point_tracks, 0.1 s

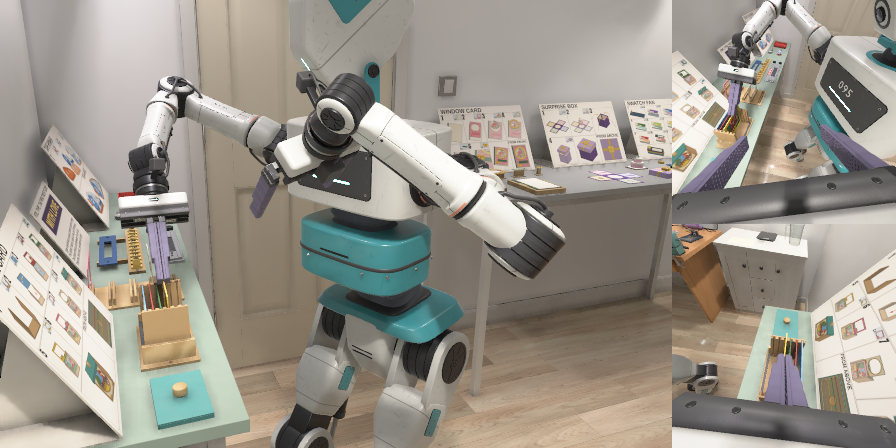R -325 97 1112, 24 88 -41, -94 10 -34, 1. L -72 -51 983, -32 40 86, 79 -38 48, 128. Base. Camera 579, 1 -95 -31
0: (154.5, 218.6, 1.161)
1: (167.8, 274.0, 1.116)
2: (156.4, 275.4, 1.109)
10: (312.8, 156.4, 0.881)
11: (327.3, 177.0, 1.019)
12: (253.5, 208.8, 0.948)
base: (0.000, 0.000, 0.000)

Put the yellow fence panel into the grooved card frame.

0: (155.2, 224.8, 1.165)
1: (171.9, 279.9, 1.122)
2: (153.4, 282.3, 1.111)
